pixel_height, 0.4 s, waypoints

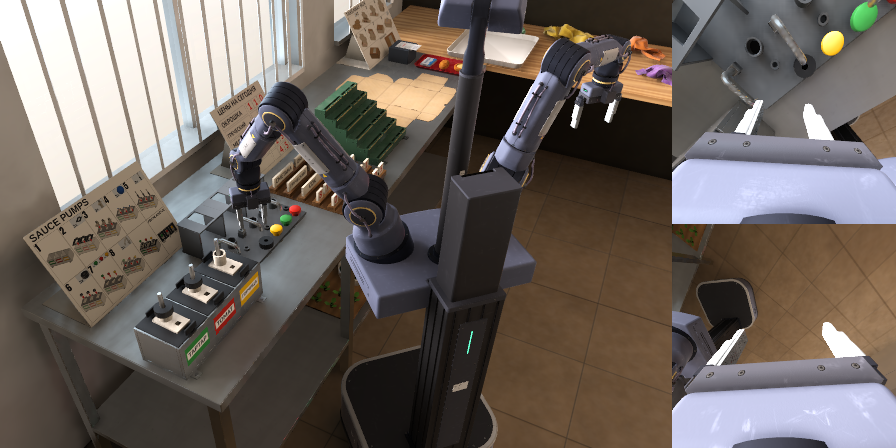R 774 855 1595, 0 100 0, 95 0 30, 110. L -246 1087 1393, 0 100 0, 95 0 30, 58. Base. Camera 1232, 0 62 79, 100 0 0

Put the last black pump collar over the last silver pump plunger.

R591120377 L263225089500473500500 B500500500
